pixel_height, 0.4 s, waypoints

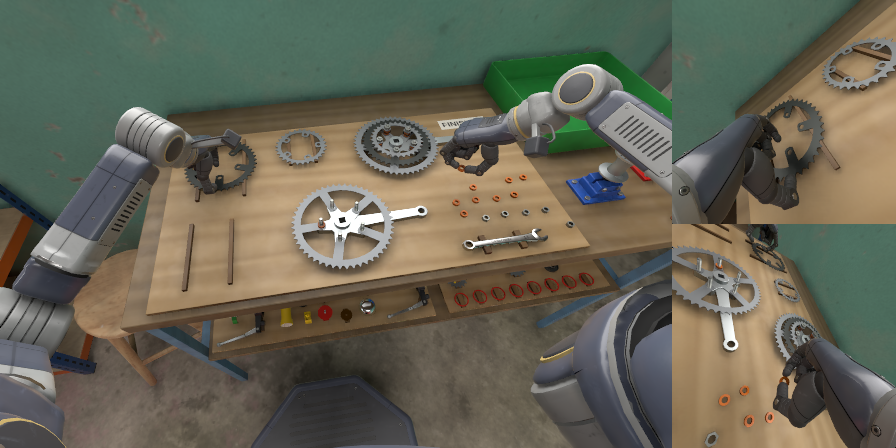R 260 473 454, 0 100 0, -84 0 54, 3, tips 17 33 106, 18 59 108, 6 45 66, -10 41 59, -21 40 54. L -266 507 466, 0 100 0, 14 0 -99, 35, tips 15 -12 111, 15 -82 112, 6 -44 74, -10 -41 66, -21 -39 60. Base. Camera 541, 0 83 56, 100 0 0

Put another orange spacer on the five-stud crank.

R384182068500446501497t500503498i500497498m500500500r500499500l500500500 L215176034500500500499t500500500i500500500m500500500l500500500 B500500500
